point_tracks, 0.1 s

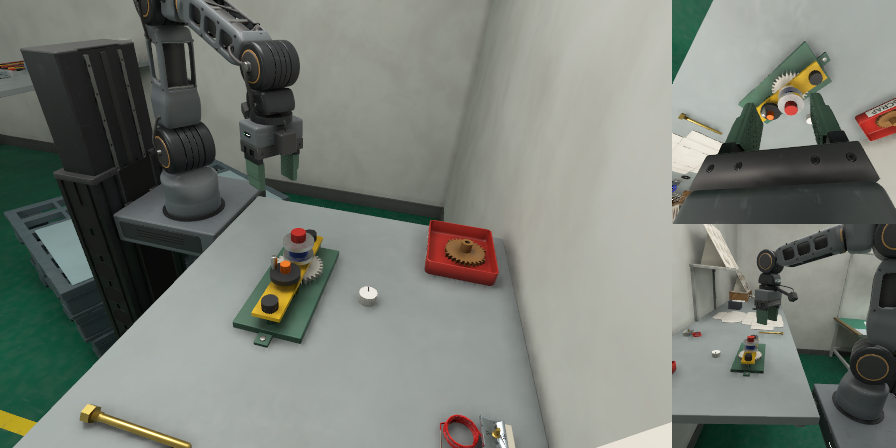R -114 -87 673, -6 85 53, 72 -33 61, 60. Base. Camera 482, 5 -85 -53
0: (270.2, 108.4, 0.610)
1: (253.8, 180.8, 0.649)
2: (289.8, 169.7, 0.698)
base: (0.000, 0.000, 0.000)

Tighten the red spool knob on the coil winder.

done
